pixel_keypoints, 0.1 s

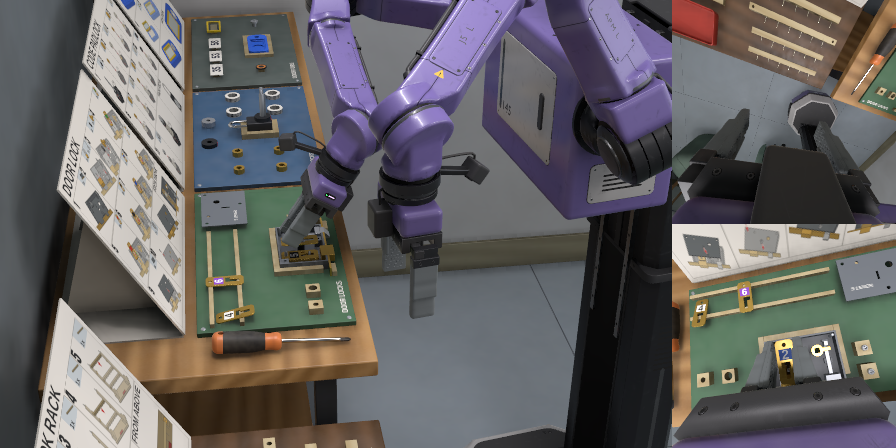R -72 14 1810, -53 75 38, -12 -51 85, 25. L 86 70 1341, 1 86 51, -27 -49 83, 94. Base. Camera 993, -1 -86 -51

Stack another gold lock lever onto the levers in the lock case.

R494428501455518506455509495 L572456500 B500500500
